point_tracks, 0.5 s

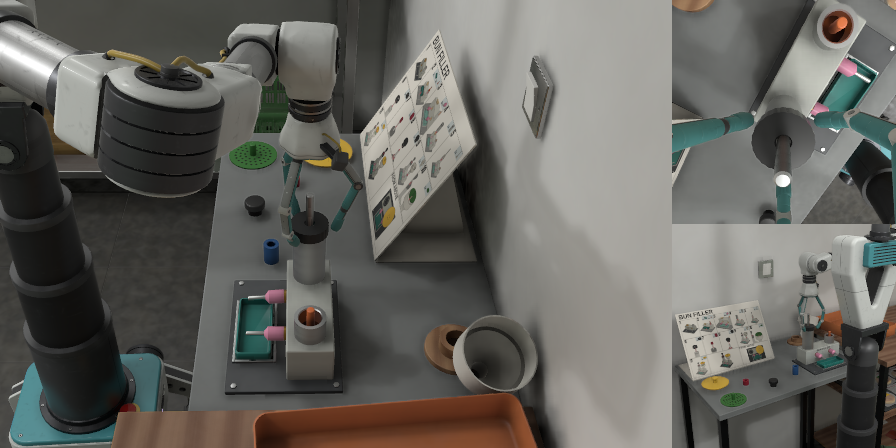R -42 1 1175, -3 76 65, -100 -1 -4, 67, tips 0 -40 199, 35 20 199, -35 20 200. Camera 897, 3 -77 -64
0: (308.6, 160.1, 1.098)
1: (336.2, 223.7, 1.177)
2: (279.6, 223.4, 1.173)
3: (0.000, -0.040, 0.199)
4: (0.035, 0.020, 0.199)
5: (-0.035, 0.020, 0.200)

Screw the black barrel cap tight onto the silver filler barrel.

0: (308.6, 160.3, 1.098)
1: (315.3, 212.6, 1.197)
2: (300.1, 235.6, 1.154)
3: (0.000, -0.025, 0.199)
4: (0.023, 0.013, 0.199)
5: (-0.022, 0.013, 0.200)
